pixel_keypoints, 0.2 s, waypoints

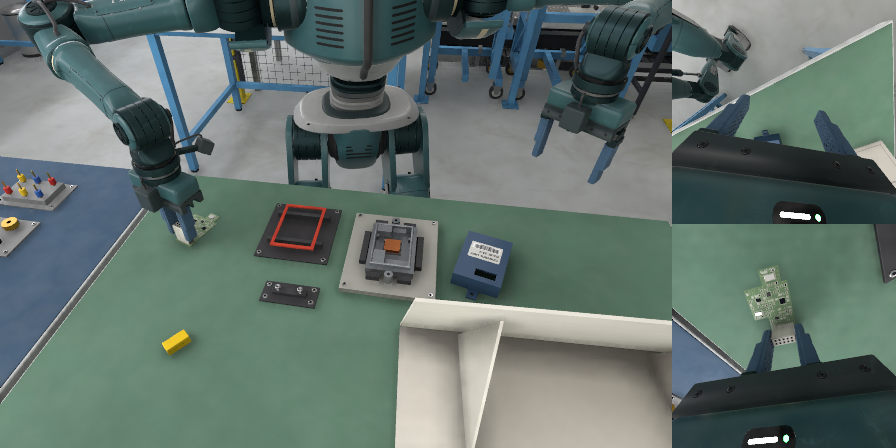R -272 9 765, 3 73 68, 86 33 -40, 29. L 385 -105 725, 3 72 69, 63 52 -58, 91. Base. Camera 1400, -3 -73 -68

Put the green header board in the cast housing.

R326406474338486474355497479 B500500500
